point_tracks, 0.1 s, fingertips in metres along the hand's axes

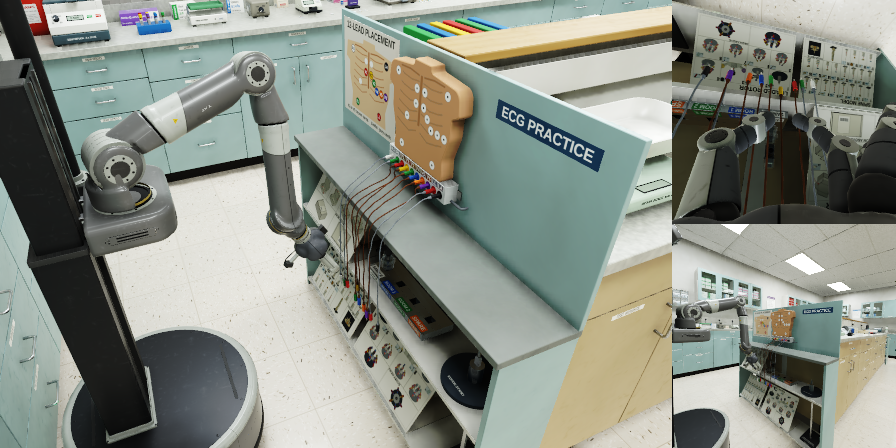R -19 126 1592, 45 52 72, -54 -49 69, 23, tips 0 -24 175, 30 125 157, 0 21 178, -30 123 158. Base. Camera 1580, -2 -83 -56
0: (310.9, 244.0, 1.506)
1: (332.6, 266.0, 1.578)
2: (325.6, 258.9, 1.607)
3 thumb: (0.000, -0.024, 0.175)
4 index: (0.030, 0.125, 0.157)
5 middle: (0.000, 0.021, 0.178)
6 ring: (-0.030, 0.123, 0.158)
base: (0.000, 0.000, 0.000)

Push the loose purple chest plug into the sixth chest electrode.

0: (315.1, 253.9, 1.533)
1: (336.2, 275.1, 1.606)
2: (328.6, 268.4, 1.635)
3 thumb: (0.000, -0.024, 0.176)
5 middle: (0.000, 0.022, 0.178)
6 ring: (-0.030, 0.125, 0.157)
